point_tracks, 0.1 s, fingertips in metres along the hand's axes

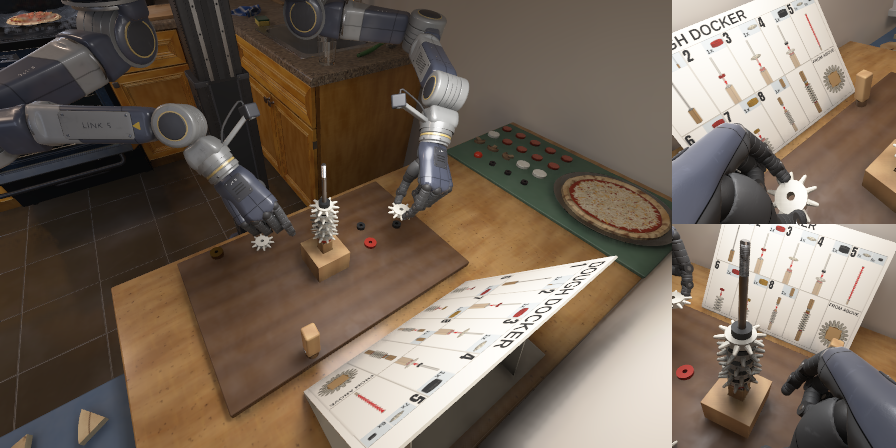R -108 -6 596, 31 46 83, 59 59 -55, 36, tips 15 12 124, 15 81 126, 7 43 74, -10 40 66, -22 39 60. L 140 -33 624, -40 69 60, -23 -71 67, 18, tips 15 -22 125, 15 -65 126, 7 -45 63, -10 -42 56, -22 -42 51. Base. Camera 584, 2 -69 -72
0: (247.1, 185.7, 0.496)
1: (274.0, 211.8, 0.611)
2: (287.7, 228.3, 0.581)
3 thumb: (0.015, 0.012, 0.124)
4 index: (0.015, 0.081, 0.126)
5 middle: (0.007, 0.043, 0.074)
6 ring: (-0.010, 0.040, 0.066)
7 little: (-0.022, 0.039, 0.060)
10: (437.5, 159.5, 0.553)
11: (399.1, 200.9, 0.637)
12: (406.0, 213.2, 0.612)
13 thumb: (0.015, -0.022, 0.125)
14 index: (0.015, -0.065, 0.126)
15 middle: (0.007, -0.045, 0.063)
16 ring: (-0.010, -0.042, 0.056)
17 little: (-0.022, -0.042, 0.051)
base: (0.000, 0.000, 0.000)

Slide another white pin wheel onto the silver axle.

0: (256.3, 183.7, 0.536)
1: (281.4, 209.5, 0.649)
2: (292.5, 224.2, 0.620)
3 thumb: (0.015, 0.015, 0.124)
4 index: (0.015, 0.078, 0.125)
7 little: (-0.021, 0.039, 0.060)
10: (429.3, 140.5, 0.518)
11: (391.3, 189.4, 0.597)
12: (395.5, 196.8, 0.582)
13 thumb: (0.016, -0.037, 0.122)
14 index: (0.017, -0.052, 0.122)
15 middle: (0.007, -0.044, 0.063)
16 ring: (-0.011, -0.042, 0.056)
17 little: (-0.021, -0.041, 0.051)
